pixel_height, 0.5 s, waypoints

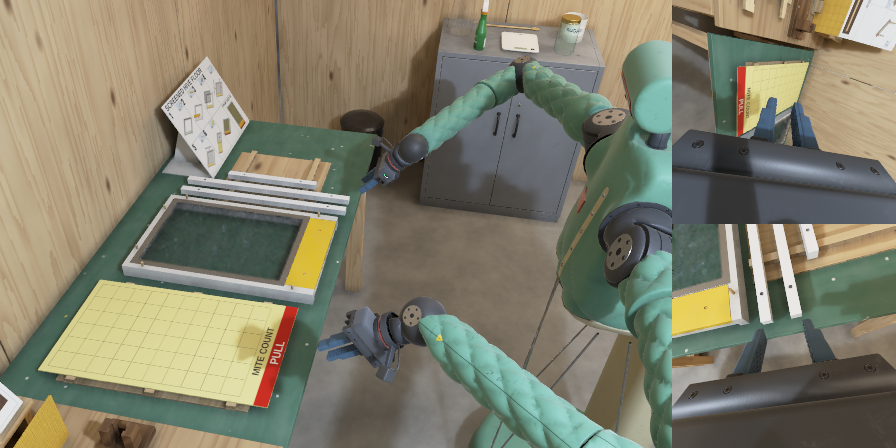R 110 1130 1633, -66 74 14, 20 -1 98, 48. L 2 938 793, -80 58 16, -56 -82 12, 20. Base. Camera 1244, 1 62 78, 100 -2 0

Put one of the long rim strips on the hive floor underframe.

R363183114 L327349305 B533504500
